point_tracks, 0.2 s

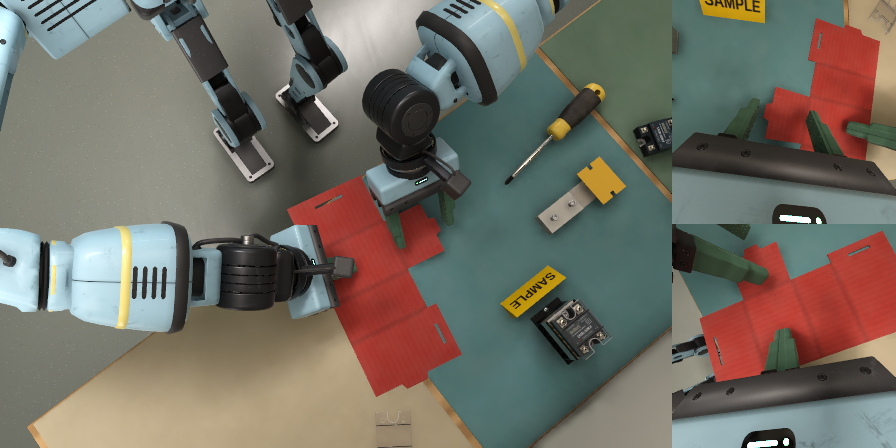R 14 62 883, 56 1 83, 28 94 -20, 0. L 122 4 877, 22 68 70, -90 42 -12, 66. Base. Camera 894, 0 -20 -98
0: (292.3, 271.2, 0.784)
1: (342.9, 259.9, 0.885)
2: (346.9, 273.5, 0.881)
10: (410.0, 161.9, 0.793)
11: (394.8, 239.0, 0.871)
12: (449.0, 212.9, 0.882)
base: (0.000, 0.000, 0.000)

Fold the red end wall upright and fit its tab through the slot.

0: (293.7, 271.2, 0.789)
1: (343.6, 259.7, 0.890)
2: (347.7, 273.4, 0.886)
10: (409.2, 165.4, 0.805)
11: (394.3, 241.2, 0.883)
12: (447.8, 215.4, 0.894)
